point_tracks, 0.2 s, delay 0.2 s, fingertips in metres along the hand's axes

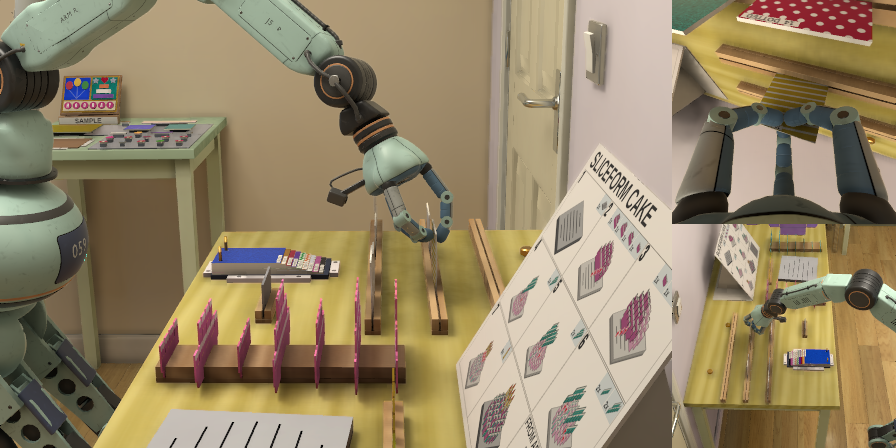R 134 20 1297, 48 87 -10, 50 -18 85, 3, tips 0 -10 133, 8 4 132, -8 4 143. Base. Camera 463, -2 -96 -27
0: (389.8, 162.1, 1.309)
1: (428.5, 238.7, 1.287)
2: (435.2, 235.6, 1.306)
3 thumb: (0.000, -0.010, 0.133)
4 index: (0.008, 0.004, 0.132)
5 middle: (-0.008, 0.004, 0.143)
base: (0.000, 0.000, 0.000)

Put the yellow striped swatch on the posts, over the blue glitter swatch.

0: (397.8, 117.9, 1.302)
1: (423.2, 199.9, 1.284)
2: (429.1, 198.7, 1.302)
3 thumb: (0.000, -0.009, 0.133)
4 index: (0.008, 0.004, 0.133)
5 middle: (-0.001, 0.000, 0.139)
